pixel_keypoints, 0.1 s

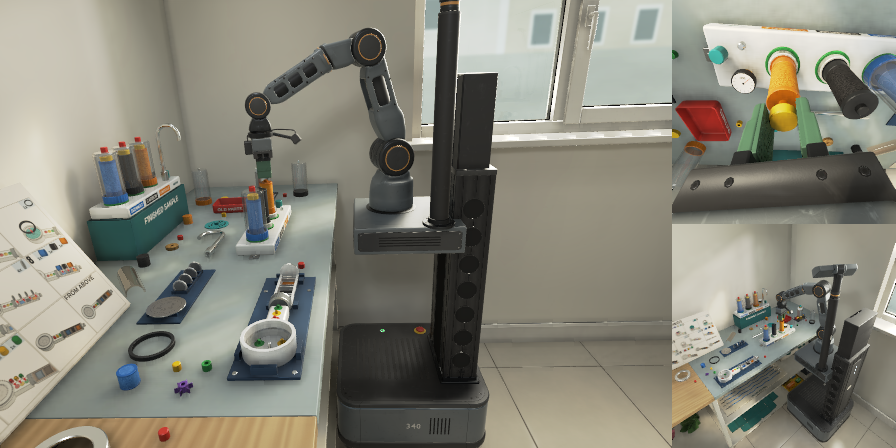R -209 -150 1177, 4 94 34, 22 33 -92, 27. Base. Camera 427, -4 -94 -35

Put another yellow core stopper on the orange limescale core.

R424365503427426499428430507 B500500500
